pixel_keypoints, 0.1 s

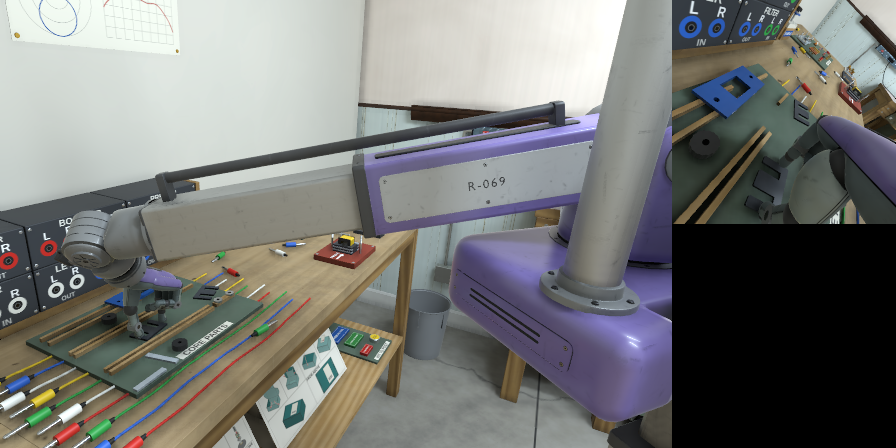R -335 179 795, -5 95 32, 36 -28 89, 24, tips 14 14 122, 16 71 123, 6 34 78, -8 30 71, -17 31 64. Base. Camera 466, 5 -95 -32

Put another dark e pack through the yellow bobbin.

R317550520318643529328632512t501504500i500500500m500500501r500500499l500500502 B500500500
